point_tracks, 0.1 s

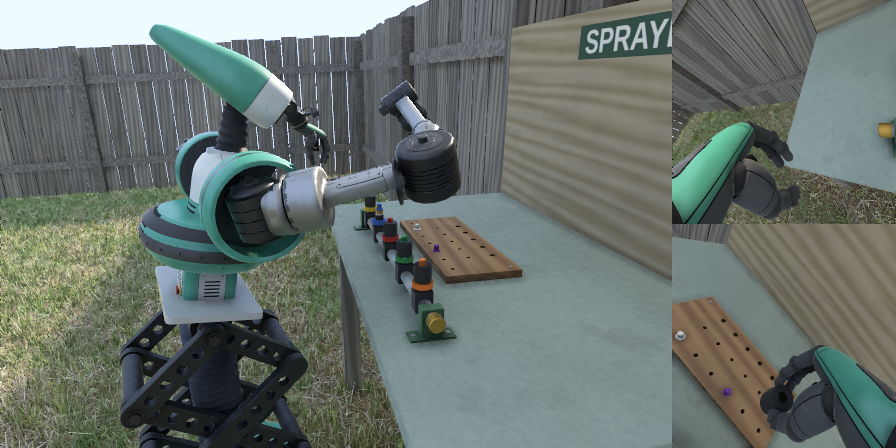R 243 -114 1128, 6 95 30, 92 -17 36, 28, tips 15 25 125, 24 67 126, 6 67 126, -10 42 56, -22 41 51. L -61 -218 1567, 5 95 30, -68 25 -69, 30, tips 15 -24 124, 24 -69 126, 6 -69 126, -10 -40 66, -22 -39 60. Base. Camera 485, -5 -95 -31
0: (434.1, 127.1, 1.091)
1: (425.5, 177.9, 1.119)
2: (441.7, 175.3, 1.137)
3: (0.015, 0.025, 0.125)
4: (0.024, 0.067, 0.126)
5: (0.006, 0.067, 0.126)
6: (-0.010, 0.042, 0.056)
7: (-0.022, 0.041, 0.051)
10: (315.0, 123.5, 1.531)
11: (311.9, 160.4, 1.550)
12: (322.2, 158.1, 1.584)
13: (0.015, -0.024, 0.124)
14: (0.024, -0.069, 0.126)
15: (0.006, -0.069, 0.126)
16: (-0.010, -0.040, 0.066)
17: (-0.022, -0.039, 0.060)
base: (0.000, 0.000, 0.000)

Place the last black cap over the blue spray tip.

0: (414.3, 124.8, 1.131)
1: (409.2, 173.6, 1.161)
2: (419.8, 171.7, 1.174)
3: (0.016, 0.036, 0.122)
4: (0.023, 0.061, 0.124)
5: (0.006, 0.062, 0.124)
6: (-0.011, 0.042, 0.056)
7: (-0.021, 0.040, 0.052)
10: (314.9, 123.5, 1.531)
11: (311.9, 160.4, 1.550)
12: (322.2, 158.1, 1.584)
13: (0.015, -0.025, 0.124)
17: (-0.021, -0.039, 0.060)
